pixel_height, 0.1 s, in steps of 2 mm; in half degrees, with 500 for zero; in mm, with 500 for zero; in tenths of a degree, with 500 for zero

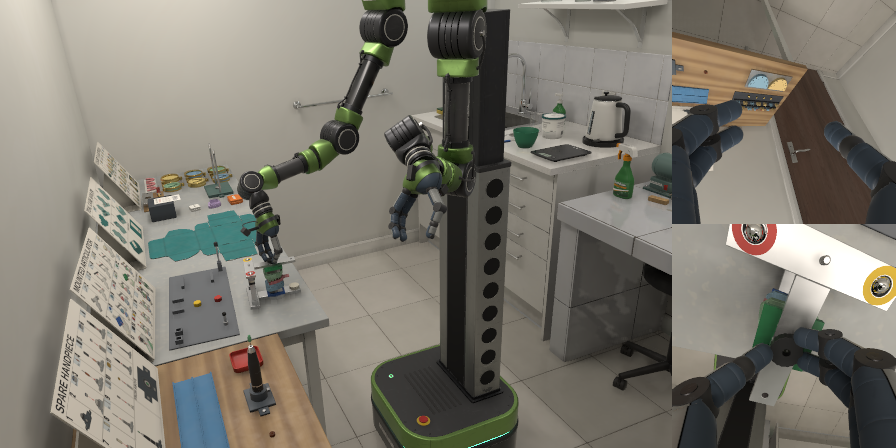R -265 767 1532, -1 100 2, -64 -2 77, 18, tips 0 -18 144, 12 16 146, -12 18 147. L 126 477 1025, -23 79 -57, 65 -31 -69, 67, tips 0 42 145, 12 -42 147, -12 -41 147. Base. Camera 1705, -3 40 92, 100 8 0

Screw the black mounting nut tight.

R270256469500501500502t500498500i500502500m500502500 L414231614500500500501t500500500i500500500m500500500 B500500500
